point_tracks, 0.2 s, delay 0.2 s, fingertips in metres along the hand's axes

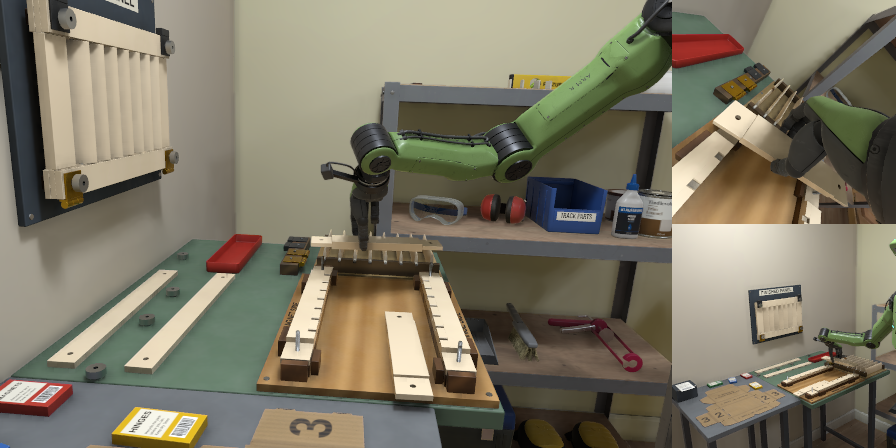R 52 30 1024, 3 96 28, -3 -28 96, 42, tips 14 19 124, 23 75 125, 6 75 126, -10 42 56. Base. Camera 364, 4 -97 -23
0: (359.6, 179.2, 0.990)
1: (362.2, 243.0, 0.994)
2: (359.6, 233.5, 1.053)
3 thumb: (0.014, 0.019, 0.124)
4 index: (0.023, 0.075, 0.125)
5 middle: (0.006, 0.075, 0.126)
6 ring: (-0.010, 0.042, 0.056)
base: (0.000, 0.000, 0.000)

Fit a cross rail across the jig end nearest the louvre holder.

0: (360.3, 183.2, 1.000)
1: (361.5, 245.2, 1.011)
2: (361.6, 237.8, 1.056)
3 thumb: (0.019, 0.056, 0.112)
4 index: (0.022, 0.055, 0.120)
5 middle: (0.005, 0.056, 0.119)
